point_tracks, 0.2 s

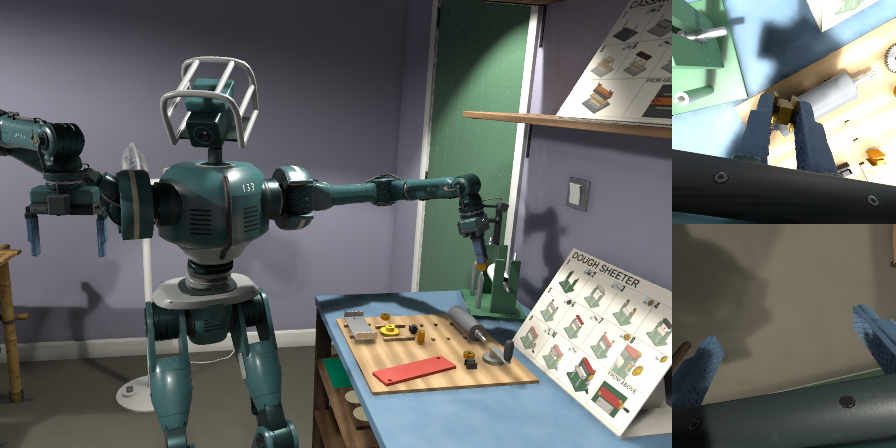R -512 49 1045, -4 97 23, 99 2 12, 110. L 408 96 1516, 23 97 7, -49 18 -85, 19. Base. Camera 630, 4 -97 -23
0: (64.0, 186.8, 1.018)
1: (32.3, 248.2, 1.037)
2: (103.6, 249.0, 1.053)
10: (472.3, 215.8, 1.508)
11: (479.6, 259.3, 1.500)
12: (483.3, 256.0, 1.533)
base: (0.000, 0.000, 0.000)

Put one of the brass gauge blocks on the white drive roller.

10: (483.9, 208.9, 1.527)
11: (492.9, 250.9, 1.529)
12: (493.6, 248.5, 1.554)
